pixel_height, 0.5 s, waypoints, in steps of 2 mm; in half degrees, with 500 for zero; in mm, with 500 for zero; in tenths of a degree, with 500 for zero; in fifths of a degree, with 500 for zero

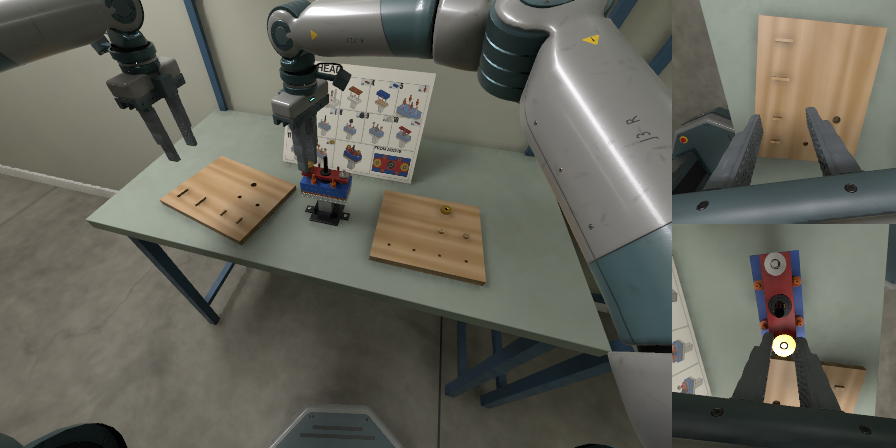R -66 385 524, 0 100 -1, -50 -1 -87, 26. L -351 353 533, 0 100 0, 27 0 96, 52. Base. Head 2 49. Camera 1400, 0 76 65, 100 0 0

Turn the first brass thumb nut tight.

R307161507501643498474 L181147523 B500500500
